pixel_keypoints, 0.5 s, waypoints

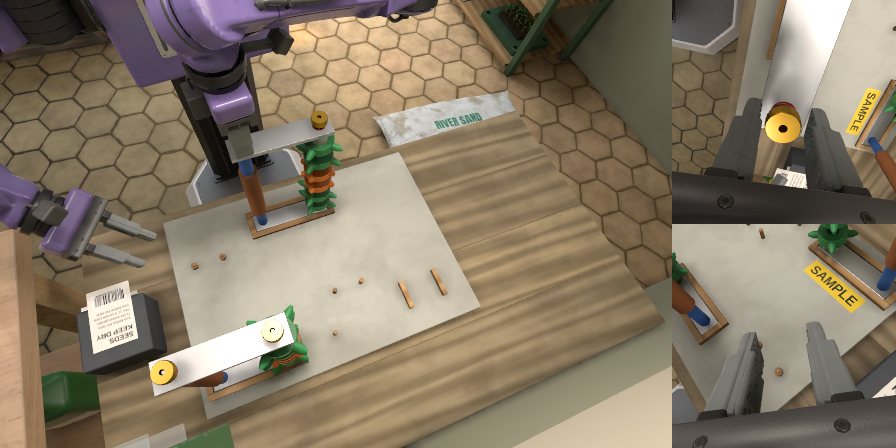R -320 40 604, 71 40 57, -17 90 -41, 36. L -147 -129 549, -6 40 92, 44 83 -33, 36. Base. Camera 786, 6 -40 -91

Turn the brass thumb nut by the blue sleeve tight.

R222491500 L383279500417382510386359490
